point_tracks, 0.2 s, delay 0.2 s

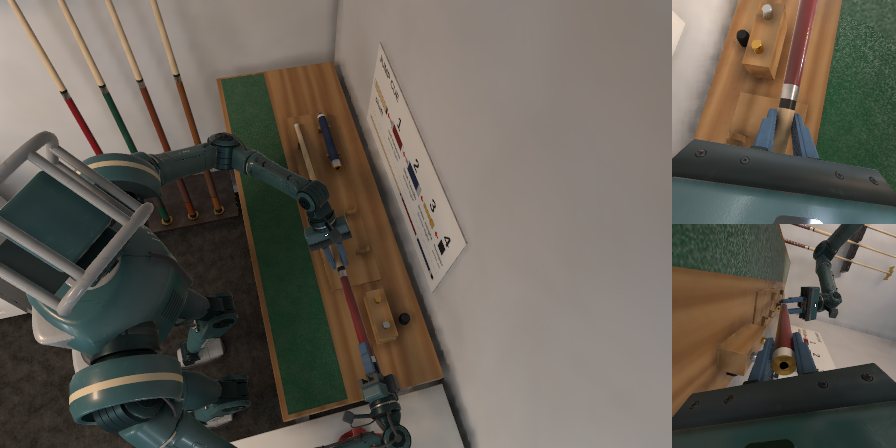R 72 298 1108, -26 -81 53, -41 -40 -82, 25. L 8 101 1234, 30 81 51, -94 33 3, 22. Base. Camera 1217, 5 -47 -88
0: (381.2, 399.1, 1.044)
1: (368.6, 350.0, 1.126)
2: (361.8, 346.5, 1.089)
10: (323.9, 224.5, 1.173)
11: (330.7, 263.7, 1.234)
12: (345.6, 258.5, 1.233)
base: (0.000, 0.000, 0.000)

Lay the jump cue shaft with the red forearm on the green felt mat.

0: (380.9, 399.2, 1.043)
1: (366.1, 349.3, 1.115)
2: (363.9, 347.4, 1.099)
10: (323.6, 224.8, 1.172)
11: (334.6, 262.6, 1.233)
12: (341.7, 260.1, 1.232)
